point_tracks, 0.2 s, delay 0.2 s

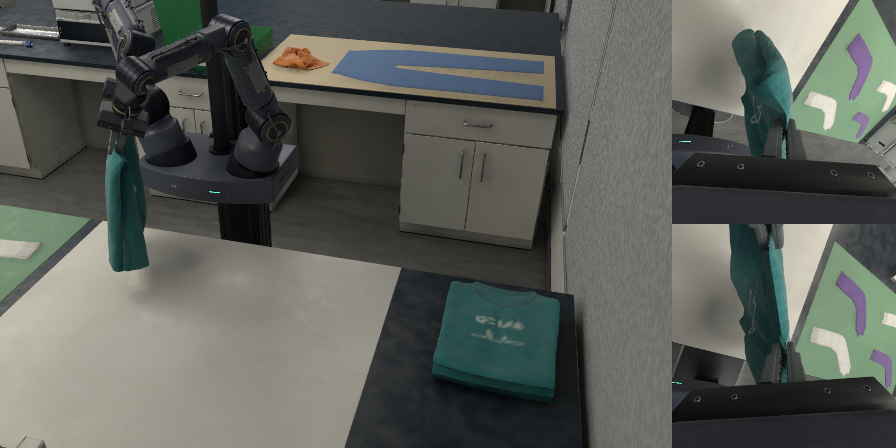R -577 -252 1773, -33 91 24, -90 -23 -37, 6. L -547 -183 1664, -41 69 59, -90 -22 -37, 5. Base. Camera 1128, 0 -85 -53
0: (127.1, 83.5, 1.744)
1: (120.7, 128.8, 1.777)
2: (110.4, 126.0, 1.768)
10: (124.6, 110.5, 1.593)
11: (108.5, 147.7, 1.660)
12: (118.8, 150.3, 1.669)
base: (0.000, 0.000, 0.000)

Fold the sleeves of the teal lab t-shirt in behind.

0: (124.1, 86.4, 1.748)
1: (115.4, 130.4, 1.786)
2: (105.9, 126.8, 1.781)
10: (103.8, 114.4, 1.592)
11: (92.1, 149.3, 1.670)
12: (100.1, 152.2, 1.674)
